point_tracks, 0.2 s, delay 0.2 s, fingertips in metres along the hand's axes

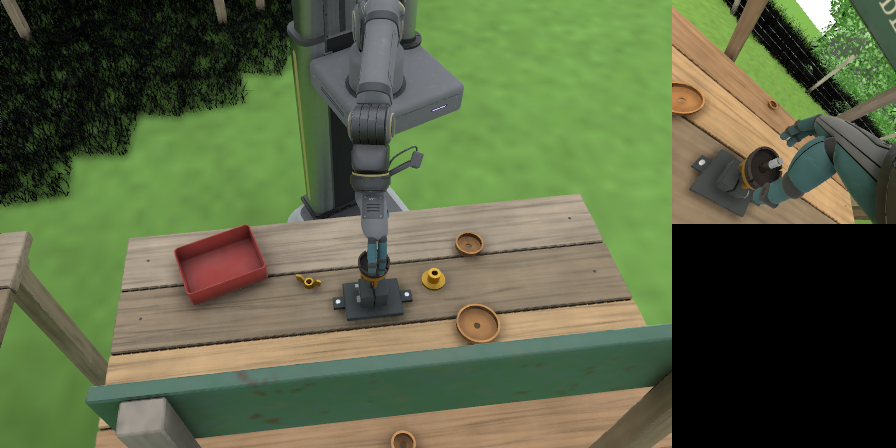R 69 45 950, 3 62 78, -5 78 -62, 69, tips 13 -1 105, 20 80 105, 5 80 105. Camera 1740, -3 -62 -78
0: (377.4, 204.0, 0.856)
1: (375.3, 228.8, 0.978)
2: (375.3, 270.9, 0.923)
3 thumb: (0.013, -0.001, 0.105)
4 index: (0.020, 0.080, 0.105)
5 middle: (0.005, 0.080, 0.105)

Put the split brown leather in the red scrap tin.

0: (375.0, 217.5, 0.882)
1: (373.4, 240.3, 1.003)
2: (373.1, 281.7, 0.948)
3 thumb: (0.013, 0.000, 0.105)
5 middle: (0.005, 0.079, 0.105)
